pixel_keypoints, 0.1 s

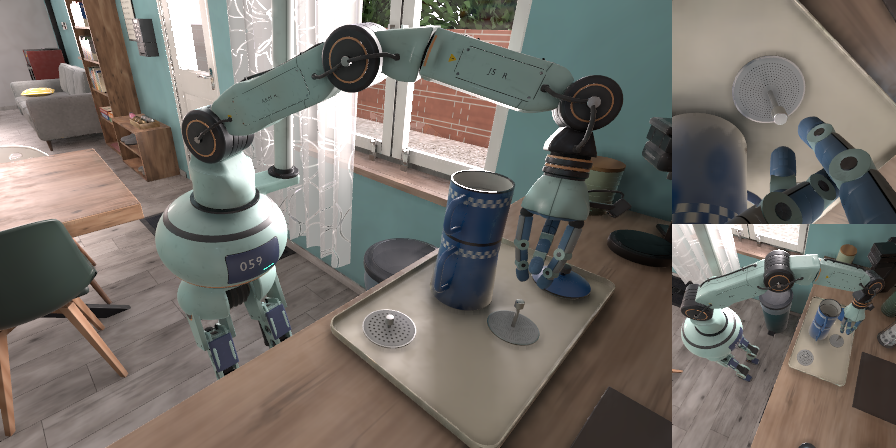R 319 73 597, -13 96 26, -59 14 -79, 30, tips 0 34 130, 13 12 155, -15 8 155. Base. Camera 463, 1 -88 -47

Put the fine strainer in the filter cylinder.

R717469510696570516689582512t500500500i499499500m499500501 B500500500
